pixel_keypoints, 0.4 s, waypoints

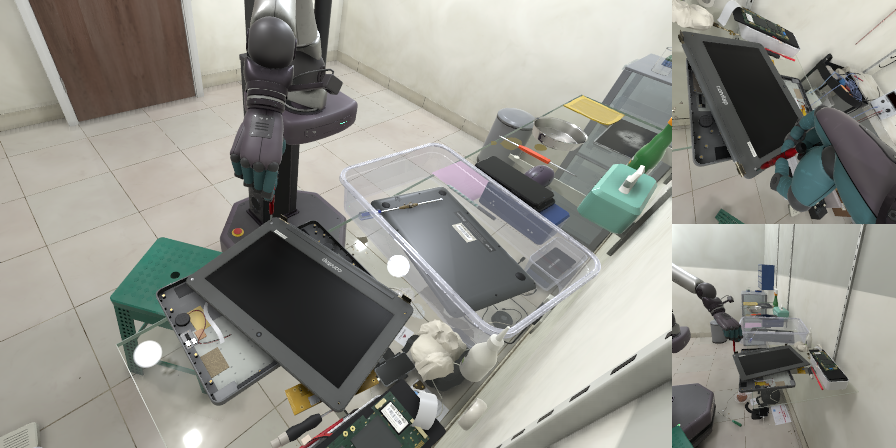R -114 -50 625, -12 74 67, -3 67 -74, 1, tips 18 34 107, 19 55 108, 7 45 63, -11 44 56, -22 42 51. Camera 503, 12 -71 -70

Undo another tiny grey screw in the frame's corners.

R435357496436449492429454501t500505498i501495497m500500500r500500500l500500500
